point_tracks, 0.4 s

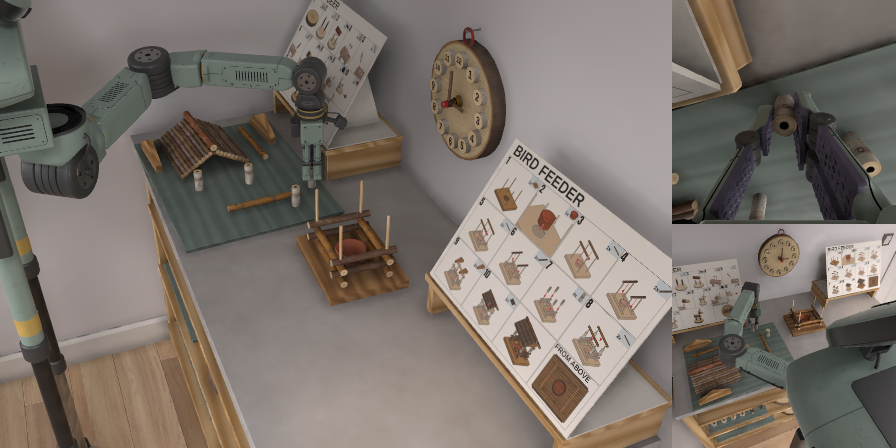R -60 -130 1812, -1 82 57, 13 57 -81, 18. Base. Camera 982, 1 -82 -57
0: (309.7, 124.9, 1.743)
1: (309.5, 165.3, 1.827)
2: (311.1, 173.2, 1.796)
base: (0.000, 0.000, 0.000)

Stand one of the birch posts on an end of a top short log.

0: (311.0, 116.7, 1.722)
1: (311.0, 158.6, 1.803)
2: (312.3, 165.0, 1.779)
